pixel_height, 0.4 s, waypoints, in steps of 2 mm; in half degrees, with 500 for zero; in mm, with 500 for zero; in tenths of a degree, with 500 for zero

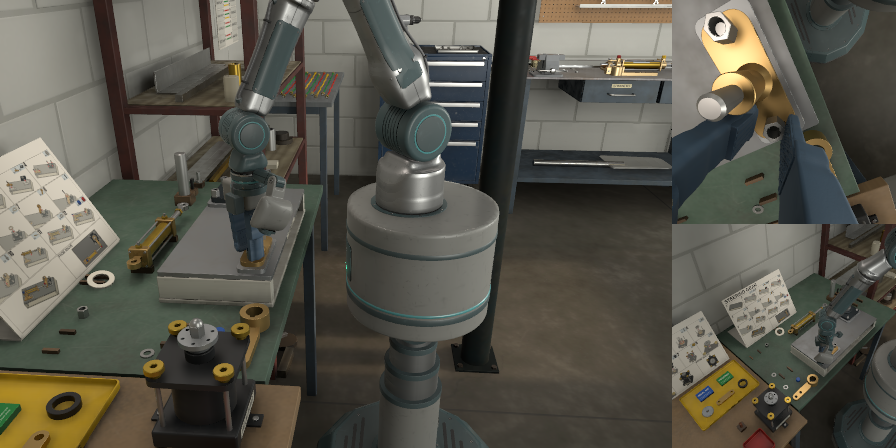R -163 512 998, 2 100 1, 69 0 -73, 28. Base. Camera 1441, 0 41 91, 100 0 0

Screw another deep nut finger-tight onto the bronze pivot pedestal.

R256252464499453501500 B500500500
